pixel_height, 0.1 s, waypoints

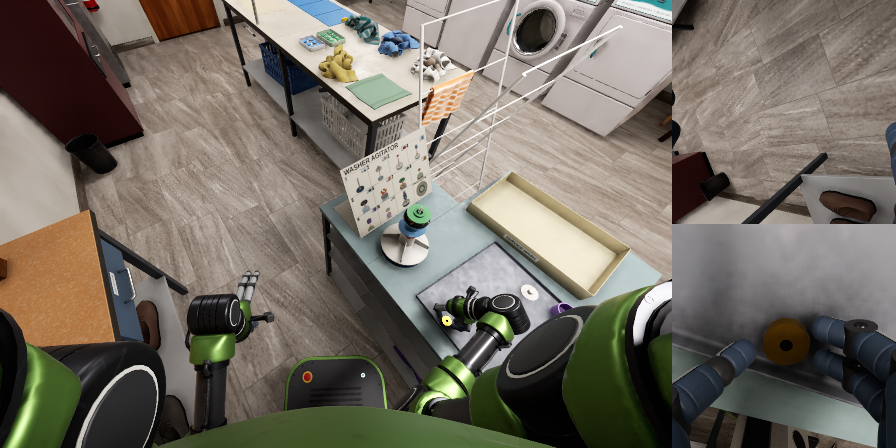R 371 883 193, 0 100 0, 86 0 -51, 35, tips 0 -27 146, 12 26 147, -12 26 147. L -233 722 209, -1 77 64, 1 64 -77, 126, tips 0 75 145, 12 -74 147, -12 -74 147. Base. Camera 915, 0 84 54, 100 0 0

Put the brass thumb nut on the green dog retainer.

R446319022500500500501t500500500i500500500m500500500 L253299193500500500500 B501500500
